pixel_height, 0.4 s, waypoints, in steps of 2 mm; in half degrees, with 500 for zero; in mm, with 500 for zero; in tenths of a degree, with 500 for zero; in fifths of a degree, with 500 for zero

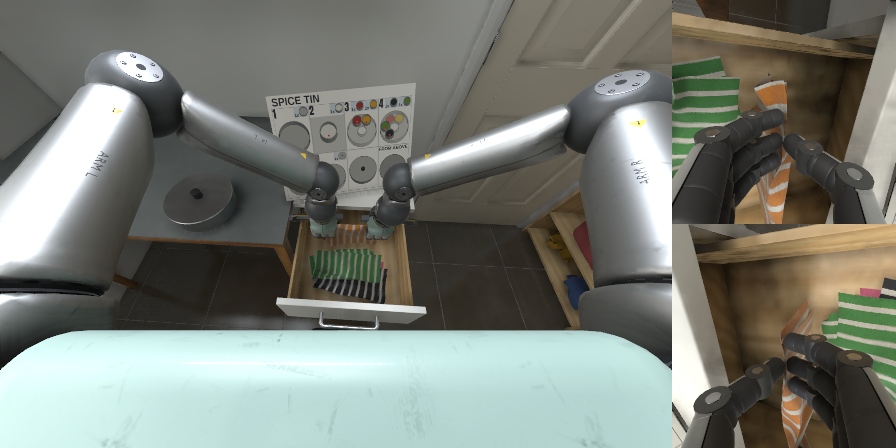R 126 627 380, 0 93 37, -3 37 -93, 0, tips 0 -8 144, 23 9 147, 0 9 146, -23 9 147. L -36 628 386, -1 94 35, 4 -35 94, 0, tips 0 8 144, 23 -9 146, 0 -8 145, -23 -10 146. Base. Head 0 58. Camera 1373, 0 85 53, 100 0 0

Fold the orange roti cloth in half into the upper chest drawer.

R372230360500500500500t500502499i500500500m500493497r500500500 L325229359501500499500t500497499i500500499m500506497r500500499 B500499500 E501500
